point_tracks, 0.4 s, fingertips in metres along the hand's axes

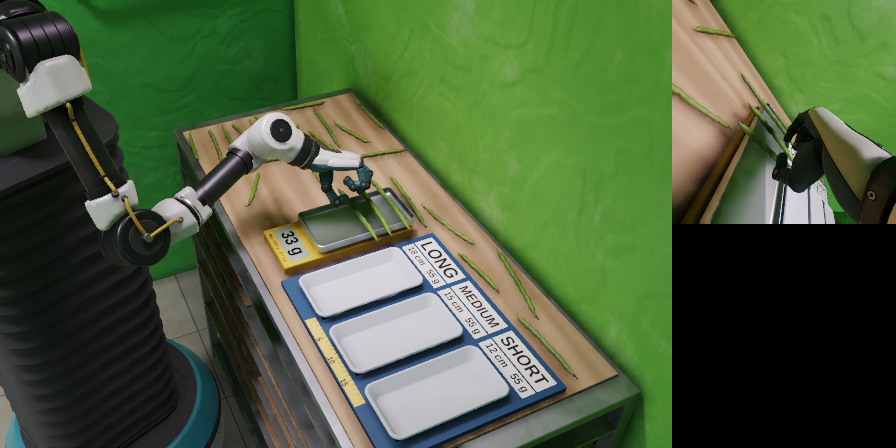R 38 -48 1415, 35 85 39, 87 -45 20, 9, tips 17 30 106, 18 64 108, 6 44 74, -10 40 65, -21 39 59. Base. Camera 966, 0 -76 -65
0: (332.6, 144.9, 1.368)
1: (347.7, 202.1, 1.412)
2: (360.2, 195.6, 1.418)
3 thumb: (0.017, 0.030, 0.106)
4 index: (0.018, 0.064, 0.108)
5 middle: (0.006, 0.044, 0.074)
6 ring: (-0.010, 0.040, 0.065)
7 little: (-0.021, 0.039, 0.059)
base: (0.000, 0.000, 0.000)

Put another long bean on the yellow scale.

0: (295.3, 129.1, 1.417)
1: (313.0, 181.1, 1.476)
2: (320.7, 172.6, 1.492)
6 ring: (-0.010, 0.040, 0.066)
